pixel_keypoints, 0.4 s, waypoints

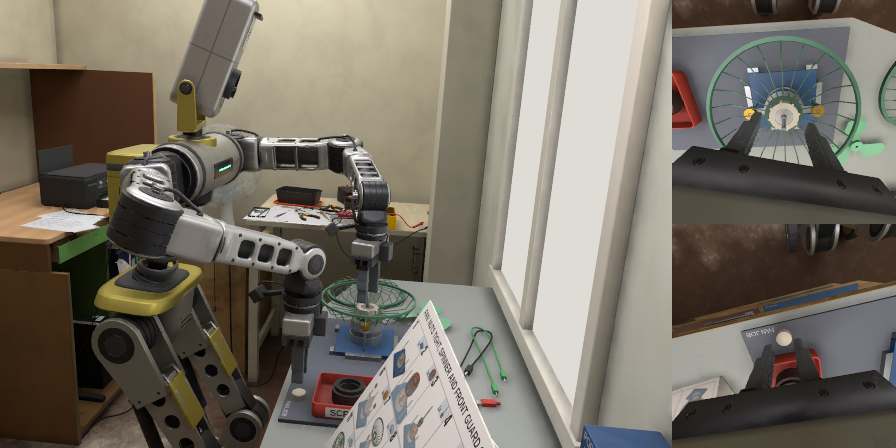R -65 262 1057, -5 97 25, 11 -24 96, 28. L 68 145 1268, -4 97 24, 37 -21 90, 61. Base. Camera 579, 4 -97 -25

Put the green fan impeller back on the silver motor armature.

R465624500 L549496521547566522542584520 B500500500
